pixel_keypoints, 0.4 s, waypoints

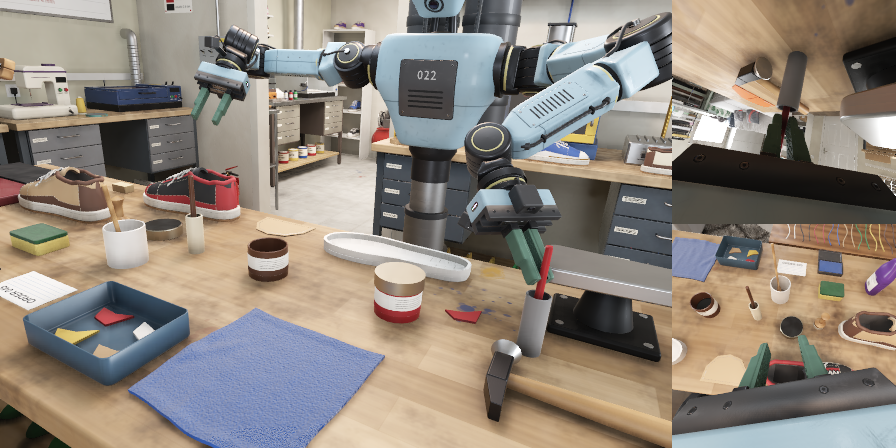R -289 -241 994, -30 89 -33, -95 -28 11, 40. L 264 65 584, 13 85 -52, 97 -2 22, 9. Camera 359, 3 -94 -33

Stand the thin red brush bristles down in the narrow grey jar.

R391275500 L669461500718571506679573494
